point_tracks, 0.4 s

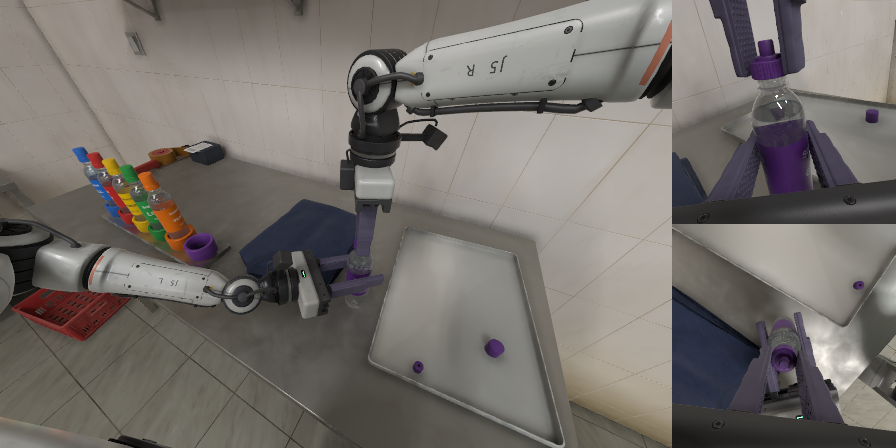R 50 35 425, -1 77 64, -3 64 -77, 30. L 75 99 491, 92 -9 37, 35 60 -72, 51. Base. Head 14 40. Camera 504, 0 -77 -64
0: (367.7, 186.0, 0.348)
1: (360.6, 232.3, 0.444)
2: (362.2, 251.0, 0.406)
10: (317.1, 278.1, 0.447)
11: (377.0, 280.9, 0.466)
12: (362.3, 256.8, 0.517)
base: (0.000, 0.000, 0.000)
head: (0.239, 0.700)

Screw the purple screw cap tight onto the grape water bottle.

0: (367.9, 186.1, 0.348)
1: (361.1, 237.6, 0.433)
2: (361.6, 245.2, 0.417)
10: (316.9, 279.2, 0.446)
11: (376.4, 280.2, 0.467)
12: (362.0, 257.5, 0.515)
head: (0.242, 0.700)
